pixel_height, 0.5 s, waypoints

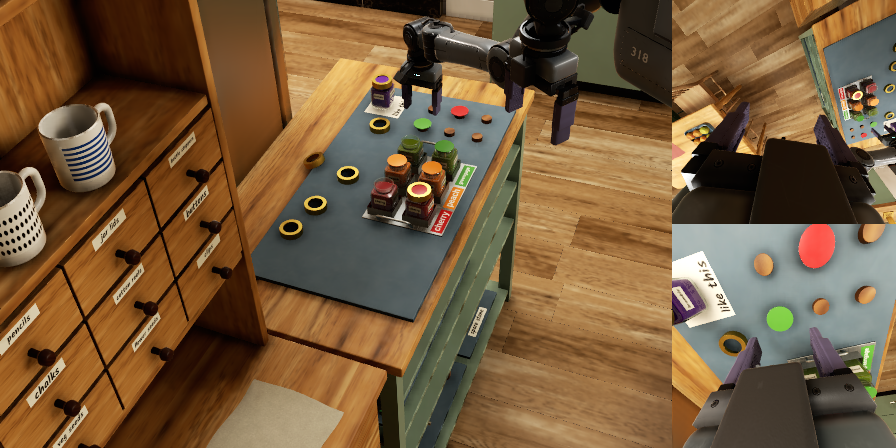R 122 1237 1794, 1 100 0, 87 -1 -48, 70. L 242 749 1033, 0 100 0, -51 0 86, 94. Base. Camera 1333, -6 67 74, 100 8 0

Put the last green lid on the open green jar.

R421113062501474501500 L536117583500500500500 B500500500
